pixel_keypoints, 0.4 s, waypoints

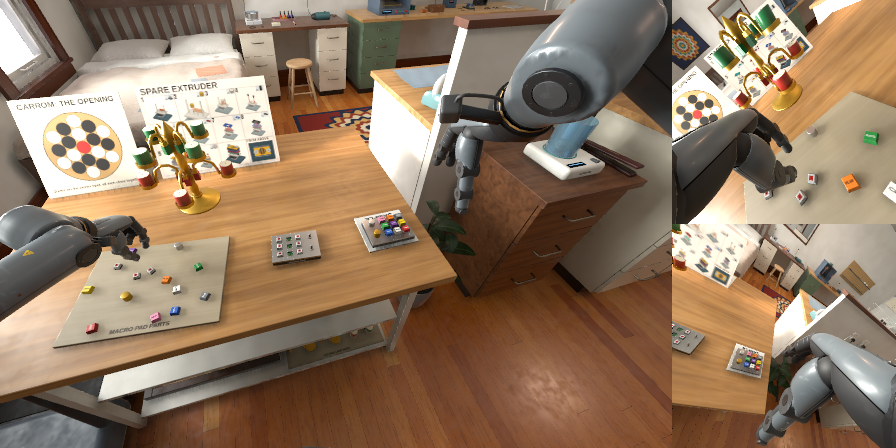R 183 -70 433, 0 70 72, 7 -72 69, 96, tips 17 -13 122, 29 106 124, 6 107 125, -18 107 121. L -482 62 671, 2 67 75, 7 74 -67, 9, tips 17 -28 123, 25 -64 125, 6 -44 75, -13 -40 66. Camera 1405, 0 -69 -72

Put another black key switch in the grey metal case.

R644317500624469500607402500 L242498518274555514277539518t500500500i500500500m500500500r500500500
